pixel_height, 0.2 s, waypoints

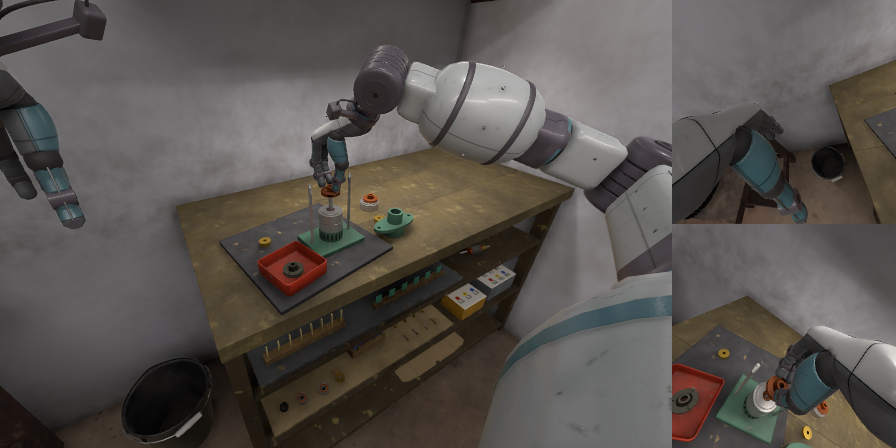R -12 271 621, -2 100 2, -59 -2 81, 18, tips 22 39 153, 34 78 155, 9 77 154. L -361 166 330, 0 100 0, 79 0 -61, 119, tips 22 14 152, 30 -130 154, 6 -130 154. Camera 449, 0 53 85, 100 0 0

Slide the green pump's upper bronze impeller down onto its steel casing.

R330184168500500500502t500499500i500500500m500501500 L052196282
